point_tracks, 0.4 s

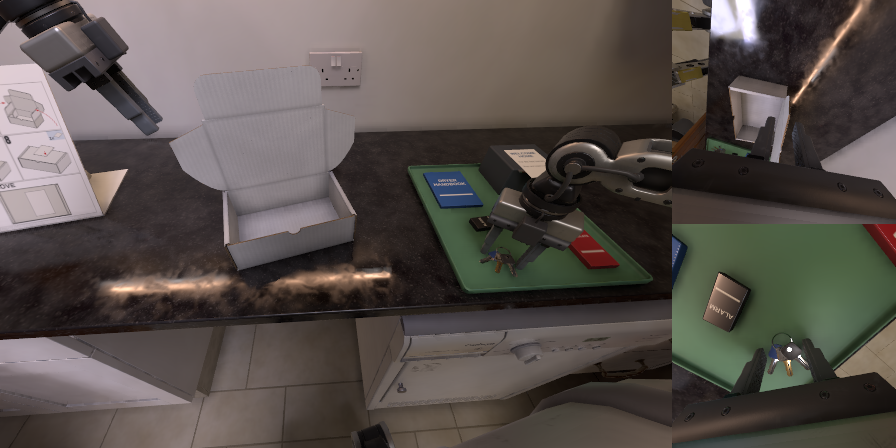R 316 57 472, 0 69 72, 82 41 -40, 51. L -285 -158 381, 31 59 75, -31 -68 66, 25. Base. Head -15 46. Camera 394, 0 -70 -72
0: (540.3, 205.9, 0.386)
1: (482.9, 244.7, 0.486)
2: (524.0, 262.2, 0.458)
10: (58.4, 26.8, 0.291)
11: (150.6, 113.4, 0.396)
12: (145.0, 125.7, 0.366)
base: (0.000, 0.000, 0.000)
head: (-0.267, 0.801)

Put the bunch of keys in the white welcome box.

0: (547.9, 195.3, 0.371)
1: (488.2, 238.2, 0.470)
2: (528.5, 254.6, 0.444)
10: (59.0, 26.7, 0.291)
11: (150.9, 113.4, 0.396)
12: (145.4, 125.7, 0.366)
head: (-0.265, 0.800)
